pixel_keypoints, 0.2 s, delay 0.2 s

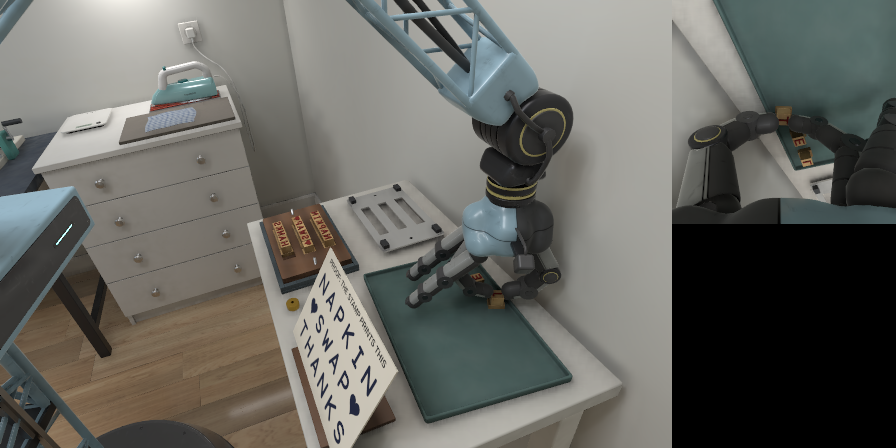R 246 107 632, 12 82 56, -98 1 20, 11, tips 0 -19 158, 30 124 157, 0 15 160, -30 124 157. Base. Camera 502, -12 -82 -57

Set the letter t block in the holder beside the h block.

R668478468666578473652578470t500504498i500489510m500494498r500489510 B500500500
